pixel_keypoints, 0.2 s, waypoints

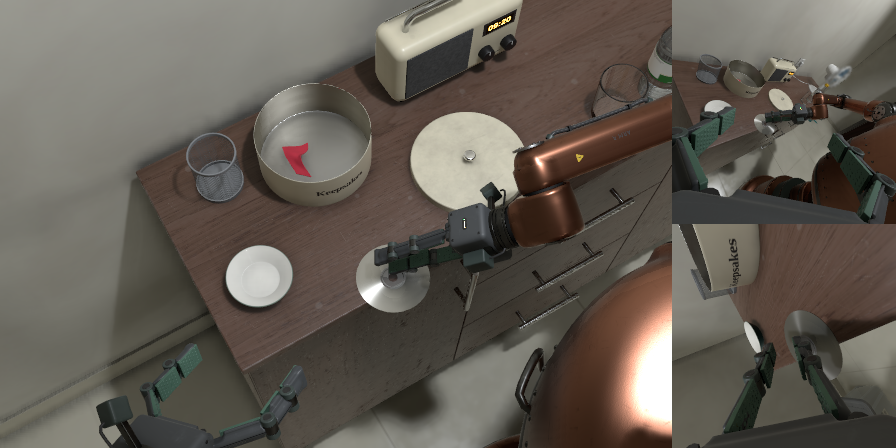R 92 57 1324, -80 26 53, 59 37 71, 30. L -102 157 955, 47 -55 69, 85 9 -52, 138. Camera 1255, -4 -45 -89

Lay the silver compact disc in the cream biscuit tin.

R641544499563554494577572496 L349817499469722499359687499
